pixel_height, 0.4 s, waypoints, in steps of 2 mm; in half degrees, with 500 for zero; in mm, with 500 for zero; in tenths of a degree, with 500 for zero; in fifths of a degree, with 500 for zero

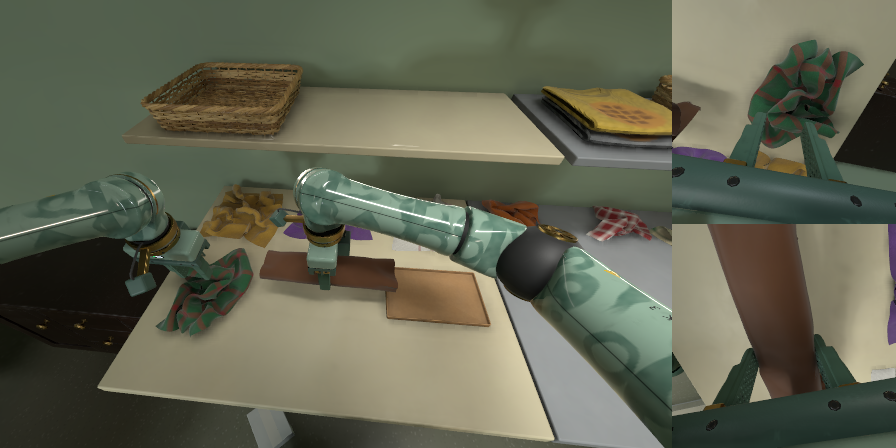R -19 456 309, 1 100 5, 9 -5 100, 58. L -281 442 296, 2 99 14, -100 1 9, 40. Base. Head 6 46. Camera 1406, 0 72 70, 100 0 0

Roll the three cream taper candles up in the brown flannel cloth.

R325270475499500501496 L193271482501500500500 B500500500
